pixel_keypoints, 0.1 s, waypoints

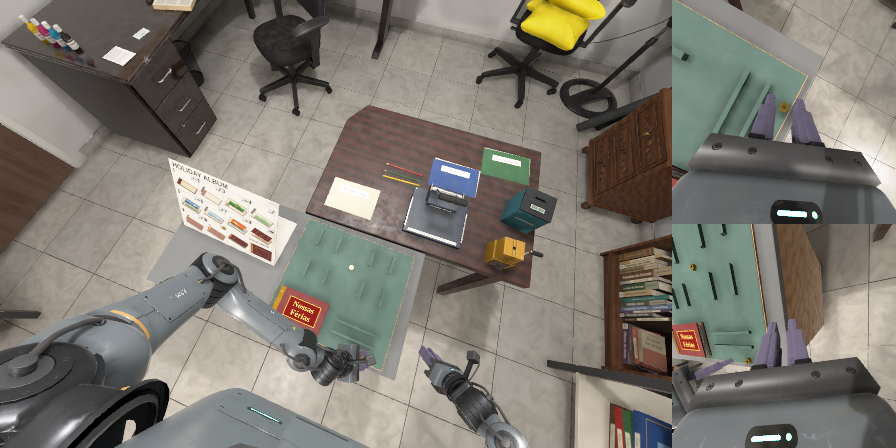R 280 398 785, -20 -13 97, 89 40 24, 14. L 87 431 811, 53 33 78, -5 93 -36, 26. Base. Camera 979, 0 -36 -93

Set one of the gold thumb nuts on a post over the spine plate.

R614733500584688500593693500 L510707499528715498529690498 B500500500
